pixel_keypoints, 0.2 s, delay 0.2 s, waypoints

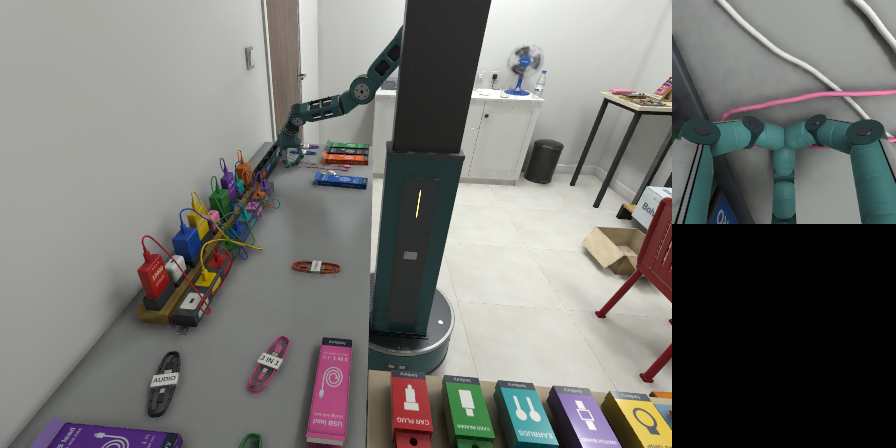R -197 -246 1495, -2 85 53, 71 38 -59, 0, tips 0 -7 137, 7 4 137, -8 5 137. Base. Camera 580, 1 -85 -53

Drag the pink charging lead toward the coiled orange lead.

R452363490452404490455406490t500509493i487492490m513492490 B501500500
